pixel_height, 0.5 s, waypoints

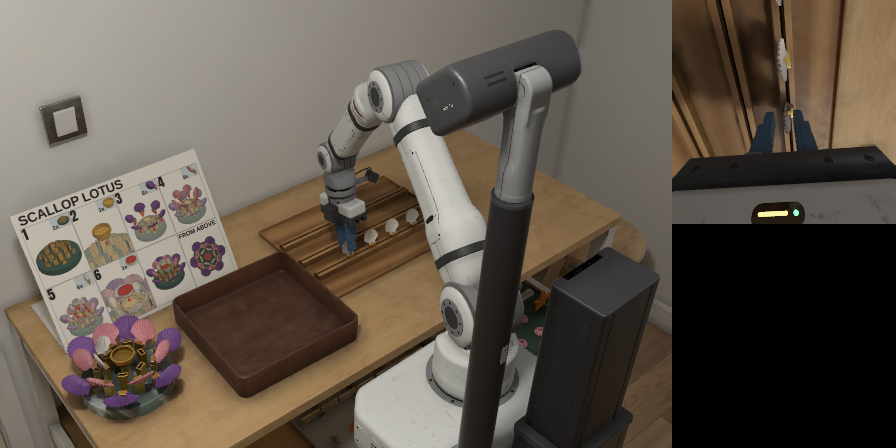R 24 1152 1502, 11 99 -13, 62 -17 -77, 22. Base. Camera 1205, 0 59 81, 100 0 0

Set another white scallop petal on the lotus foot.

R346243053500500500478 B500500500
